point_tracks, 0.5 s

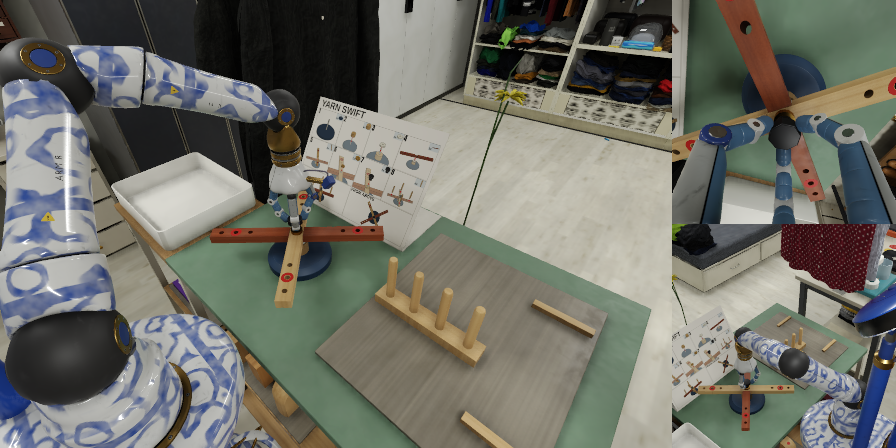R -93 -12 778, 4 78 63, -78 41 -47, 29, tips 0 -22 146, 20 11 146, -20 11 146. Base. Camera 1419, -4 -78 -63
0: (287.8, 172.3, 0.703)
1: (303.1, 213.6, 0.790)
2: (285.2, 222.3, 0.767)
3: (0.000, -0.022, 0.146)
4: (0.020, 0.011, 0.146)
5: (-0.020, 0.011, 0.146)
base: (0.000, 0.000, 0.000)

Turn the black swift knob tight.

0: (287.7, 172.1, 0.704)
1: (303.2, 212.4, 0.793)
2: (284.5, 223.4, 0.763)
3: (0.000, -0.026, 0.146)
4: (0.023, 0.013, 0.146)
5: (-0.024, 0.013, 0.146)
